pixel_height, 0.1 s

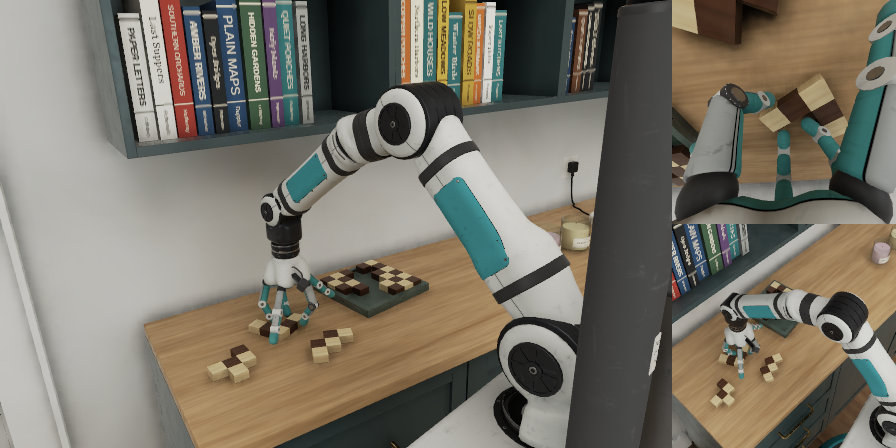R -123 539 980, 0 100 0, -87 0 50, 46, tips 0 -31 146, 113 -37 129, 18 25 146, -18 25 147, -111 -36 131. Base. Camera 564, -1 32 95, 100 4 0

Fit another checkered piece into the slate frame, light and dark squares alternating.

R291317022500500500501t500500500i499500501m499499499r500500500l498499498 B500500500
